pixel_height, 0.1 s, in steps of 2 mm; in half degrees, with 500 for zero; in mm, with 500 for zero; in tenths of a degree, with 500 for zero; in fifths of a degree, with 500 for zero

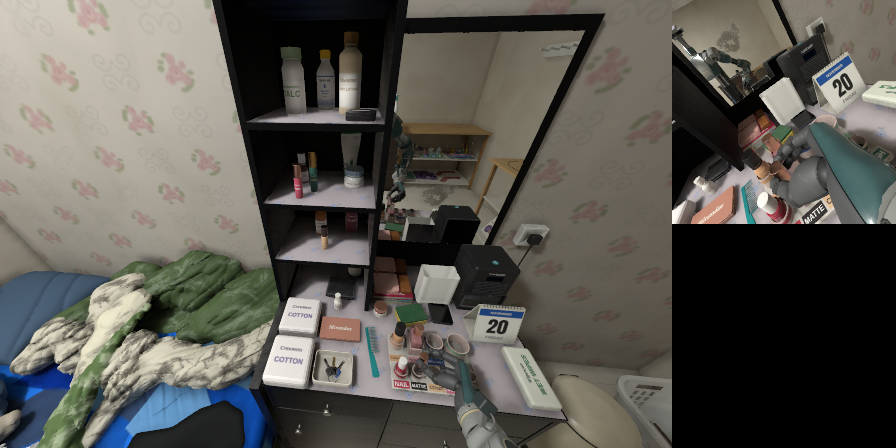R 231 615 287, -62 40 68, 75 3 66, 15, tips 16 28 124, 24 57 126, 6 59 125, -10 42 56, -22 42 51. Base. Head -15 34. Camera 978, 0 56 83, 100 0 0

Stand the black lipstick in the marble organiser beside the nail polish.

R424358179500500500485t502513497i499493498m499495498r500500500l501499500 B500500500
